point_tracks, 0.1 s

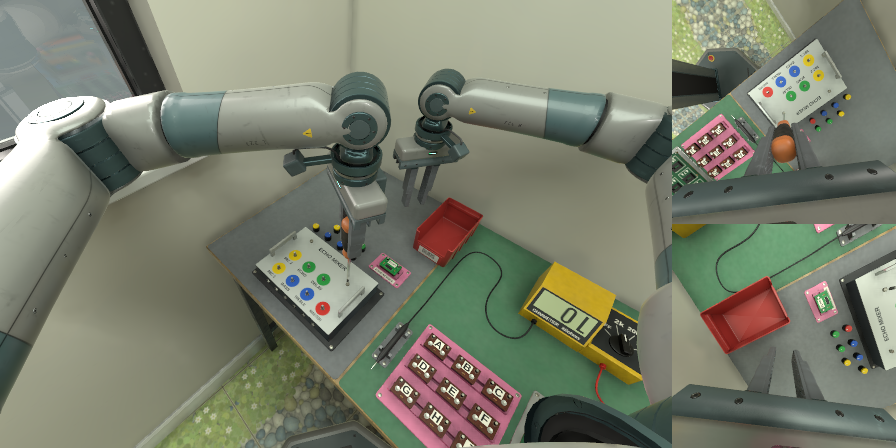R 190 -61 727, 0 65 76, -98 15 -13, 30. L 27 36 550, 0 65 76, -31 -72 62, 29. Base. Head -12 49. Camera 633, 0 -66 -76
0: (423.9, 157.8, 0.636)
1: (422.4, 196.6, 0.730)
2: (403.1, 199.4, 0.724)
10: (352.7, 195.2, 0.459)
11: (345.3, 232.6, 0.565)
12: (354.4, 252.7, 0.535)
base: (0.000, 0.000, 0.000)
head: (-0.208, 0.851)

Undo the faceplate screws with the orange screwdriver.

0: (423.9, 157.8, 0.636)
1: (422.5, 196.6, 0.730)
2: (403.1, 199.4, 0.724)
10: (352.3, 198.4, 0.465)
11: (347.6, 240.4, 0.562)
12: (351.3, 248.6, 0.549)
head: (-0.206, 0.851)
